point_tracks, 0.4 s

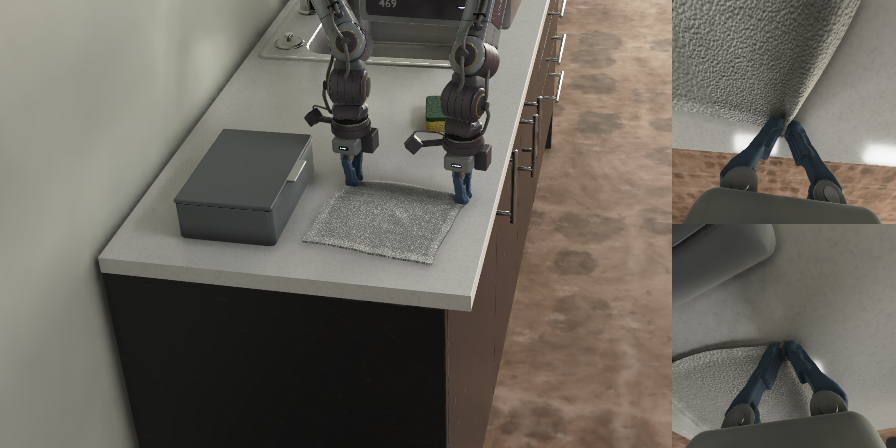R 32 -84 1991, 6 84 54, 38 -52 77, 3. L 218 -51 1919, 6 84 54, 39 -52 76, 3. Base. Camera 1032, -6 -84 -54
0: (349.5, 115.5, 1.926)
1: (350.7, 179.0, 1.982)
2: (355.5, 172.7, 1.999)
10: (462.4, 131.5, 1.854)
11: (464.0, 190.0, 1.928)
12: (460.1, 196.6, 1.911)
base: (0.000, 0.000, 0.000)

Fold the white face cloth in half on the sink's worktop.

0: (342.1, 96.2, 1.881)
1: (342.9, 162.0, 1.935)
2: (347.3, 156.9, 1.951)
10: (458.4, 110.7, 1.810)
11: (459.1, 173.4, 1.879)
12: (455.3, 178.9, 1.863)
